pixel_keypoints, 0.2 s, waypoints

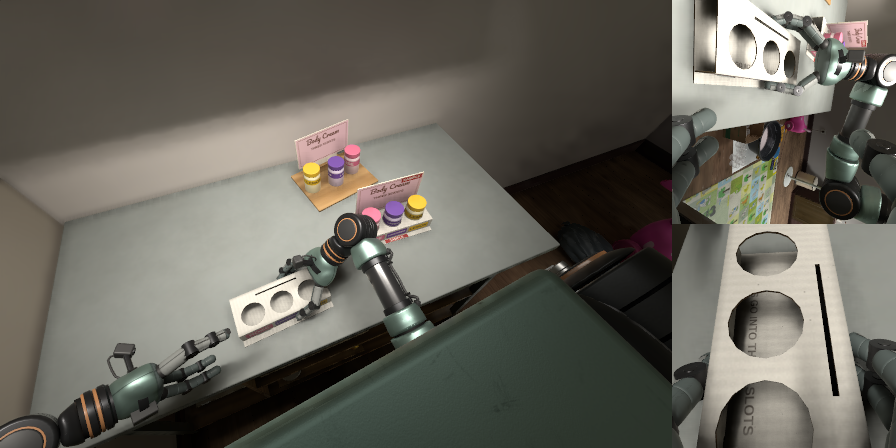R -104 169 691, -62 67 41, -43 -73 53, 90, tips 0 -56 146, 12 51 147, -12 51 147. L -214 228 507, 69 -17 70, 40 -72 -57, 100, tips 0 59 145, 12 -58 147, -12 -58 147. Base. Camera 1464, 0 -59 -81

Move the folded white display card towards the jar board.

R487554485463626492449575481t500509501i500492500m500492500 L299749500385664497374713503t500500500i500500500m500500500 B500500500
